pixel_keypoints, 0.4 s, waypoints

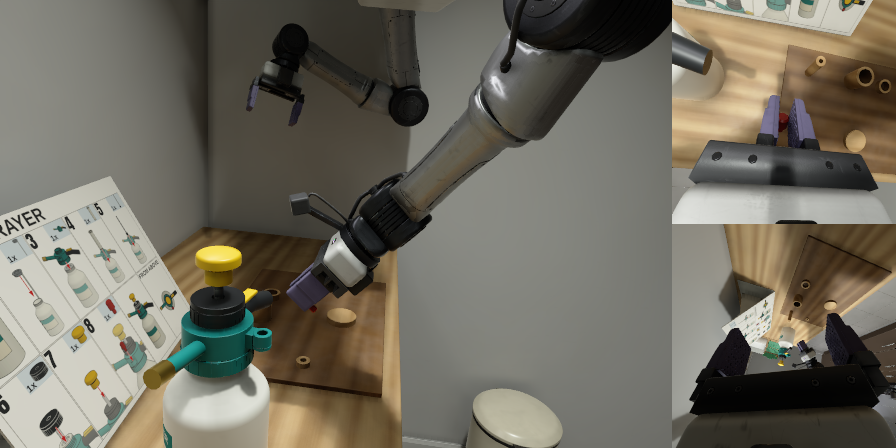R -148 -260 1084, -23 97 -12, 89 26 38, 94. L -47 98 664, -72 63 27, 11 -29 95, 15. Base. Camera 450, 8 -95 -29

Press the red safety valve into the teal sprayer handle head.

R448261500413320500458345500 L561541371477587370473597387 B500500500
